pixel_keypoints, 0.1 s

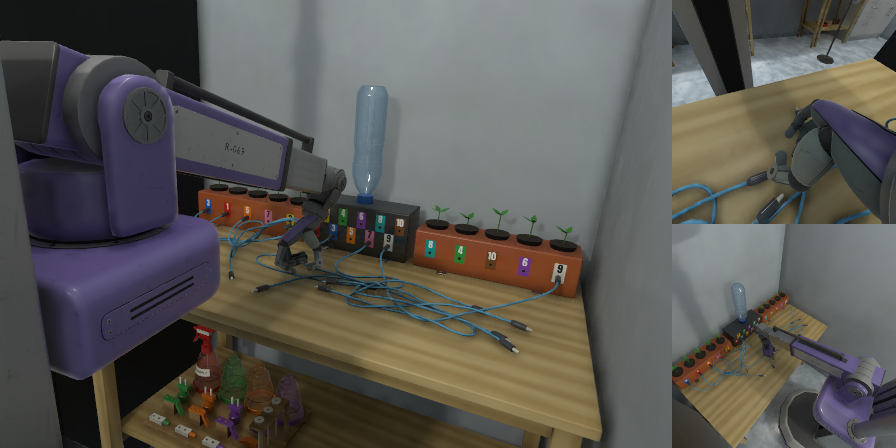R -74 112 997, 23 97 -9, -95 20 -23, 8, tips 17 29 104, 18 67 105, 6 36 87, -9 31 78, -19 32 70. Base. Camera 444, 5 -95 -30

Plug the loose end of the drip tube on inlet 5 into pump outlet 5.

R453495500t500500500i500501500m500500500r500500499l500500500 B503552500
